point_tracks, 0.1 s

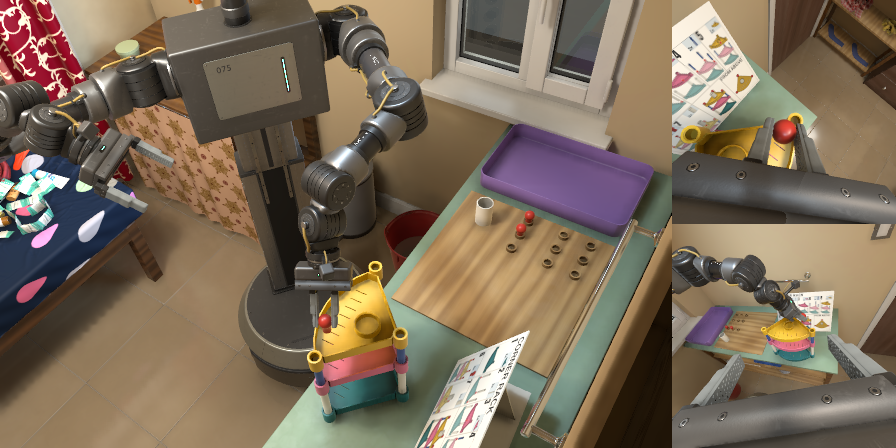R -345 -78 1149, 87 45 20, -24 74 -62, 110. L -22 197 1236, 2 97 24, -99 -1 13, 27. Base. Camera 1444, -10 -66 -75
0: (93.0, 152.2, 1.124)
1: (167.2, 158.7, 1.190)
2: (138.2, 206.9, 1.108)
10: (322.7, 263.6, 1.208)
11: (313.0, 319.4, 1.239)
12: (335.8, 320.1, 1.233)
base: (0.000, 0.000, 0.000)

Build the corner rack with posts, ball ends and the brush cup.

0: (93.0, 152.2, 1.124)
1: (167.3, 158.7, 1.190)
2: (138.3, 206.9, 1.108)
10: (311.9, 282.4, 1.212)
11: (307.6, 337.4, 1.243)
12: (317.2, 338.2, 1.240)
